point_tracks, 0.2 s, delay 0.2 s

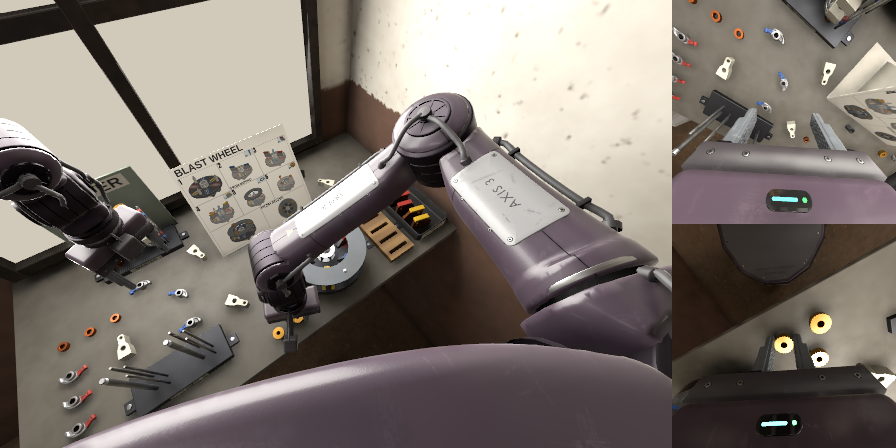R -92 223 649, 0 56 83, -98 18 -12, 26. L -378 81 540, 0 56 83, 41 -76 51, 78. Base. Camera 1477, 0 -56 -83
0: (289.8, 299.8, 0.550)
1: (306.1, 314.2, 0.652)
2: (287.2, 318.4, 0.647)
10: (102.3, 231.1, 0.441)
11: (162.9, 243.9, 0.565)
12: (125.1, 285.0, 0.515)
base: (0.000, 0.000, 0.000)

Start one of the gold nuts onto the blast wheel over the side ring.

0: (284.4, 287.2, 0.492)
1: (297.5, 306.3, 0.593)
2: (288.4, 308.3, 0.590)
10: (102.4, 231.0, 0.441)
11: (163.0, 243.9, 0.566)
12: (125.2, 284.9, 0.515)
